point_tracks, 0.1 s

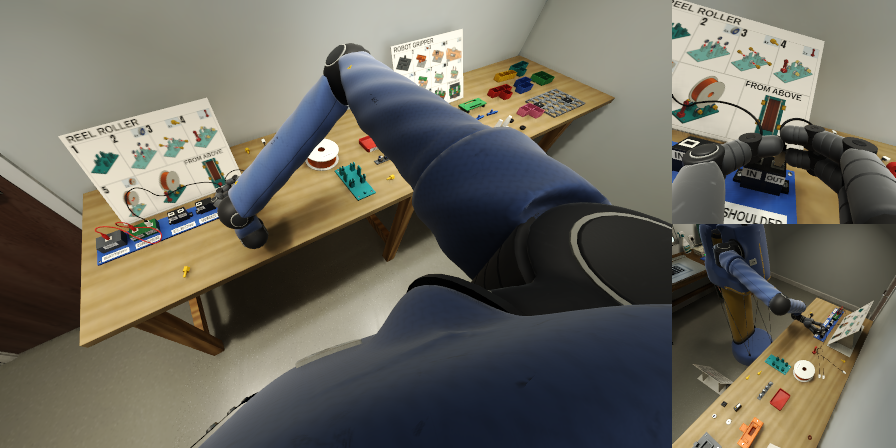R -367 -137 864, -51 -64 57, 83 -53 14, 0, tips 0 -13 159, 15 5 158, -15 12 161. Base. Camera 1560, 0 -57 -82
0: (238.6, 204.2, 0.796)
1: (225.8, 184.7, 0.863)
2: (231.0, 181.8, 0.866)
3: (0.000, -0.013, 0.159)
4: (0.015, 0.005, 0.158)
5: (-0.015, 0.012, 0.161)
base: (0.000, 0.000, 0.000)

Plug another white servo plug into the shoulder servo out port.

0: (238.7, 204.3, 0.798)
1: (226.0, 184.8, 0.865)
2: (231.2, 181.9, 0.867)
3: (0.000, -0.006, 0.154)
4: (0.015, 0.004, 0.157)
5: (-0.015, 0.003, 0.157)
